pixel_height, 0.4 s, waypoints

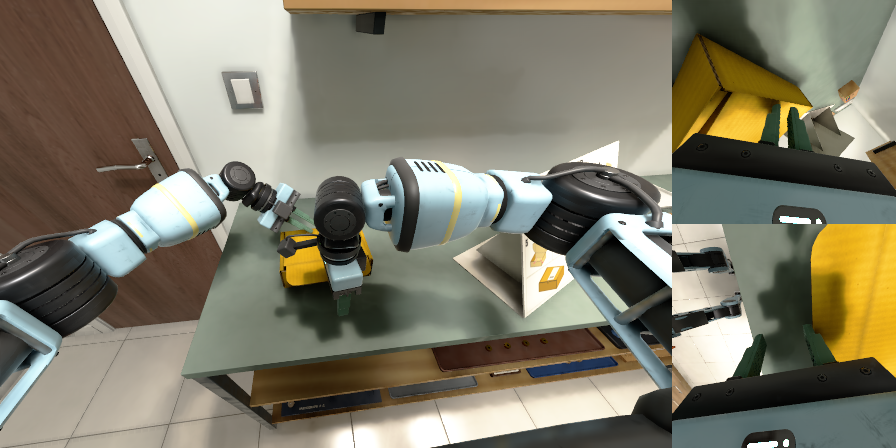R 5 402 236, 1 100 -7, -24 7 97, 53. L -69 402 441, 74 68 6, 51 -60 62, 12. Base. Head -7 42. Camera 486, 0 67 74, 100 0 0

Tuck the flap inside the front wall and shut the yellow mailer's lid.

R332275085522500506503 L310231065497501502504 B500500500
